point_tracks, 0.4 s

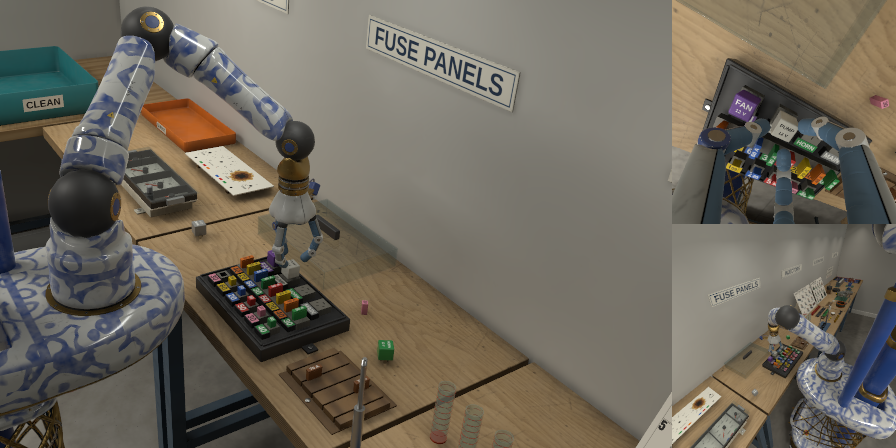R -92 63 1508, -6 88 48, 56 43 -71, 38, tips 0 -27 147, 23 13 147, -24 13 147. Base. Camera 874, 7 -88 -48
0: (291.9, 201.7, 1.451)
1: (282.8, 247.5, 1.529)
2: (297.4, 260.5, 1.487)
3: (0.000, -0.027, 0.147)
4: (0.023, 0.013, 0.147)
5: (-0.024, 0.013, 0.147)
base: (0.000, 0.000, 0.000)

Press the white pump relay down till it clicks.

0: (291.9, 201.8, 1.451)
1: (287.1, 251.5, 1.516)
2: (292.9, 256.6, 1.500)
3: (0.000, -0.010, 0.147)
4: (0.008, 0.005, 0.147)
5: (-0.008, 0.005, 0.147)
